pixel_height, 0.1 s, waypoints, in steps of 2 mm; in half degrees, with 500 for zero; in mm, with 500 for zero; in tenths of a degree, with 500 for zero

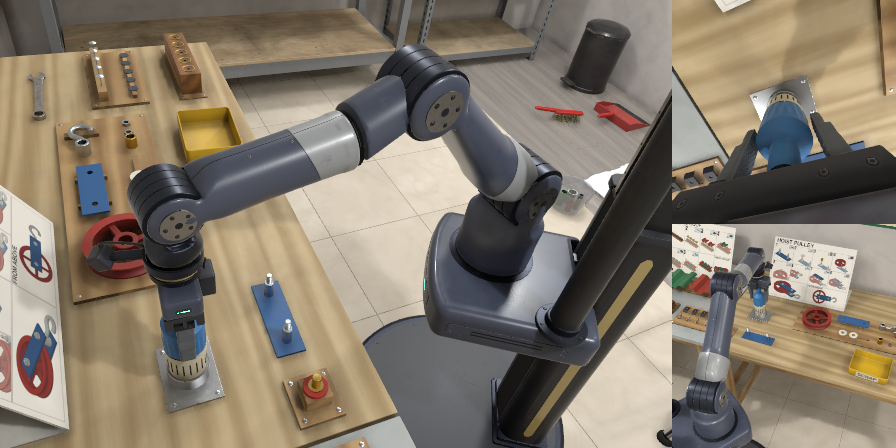R -141 634 459, 0 100 0, -34 0 94, 66. Base. Camera 1543, 7 67 74, 99 -10 0

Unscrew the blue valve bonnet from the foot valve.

R183329454500520500503 B501500500
